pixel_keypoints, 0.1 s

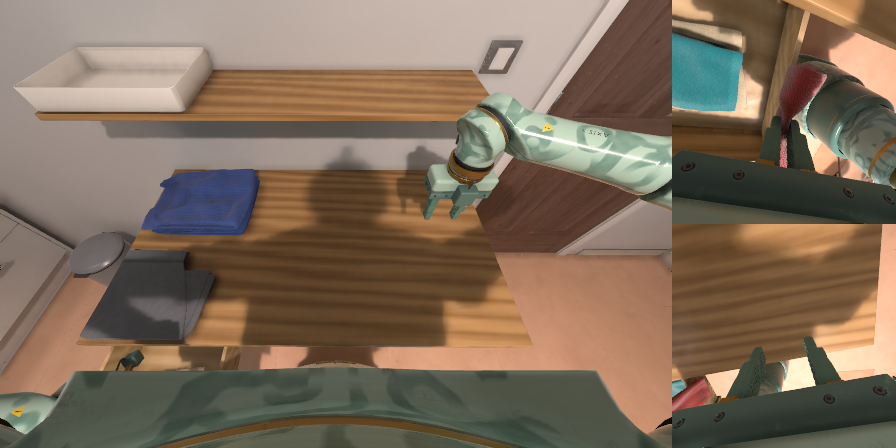R 230 -24 532, 0 57 82, 100 -1 1, 48. L -345 403 530, 27 56 78, 96 -17 -21, 9. Base. Head 0 54. Camera 1489, 0 -58 -81

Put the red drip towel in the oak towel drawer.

R627421500 L282777517337773516329774513 B500500500
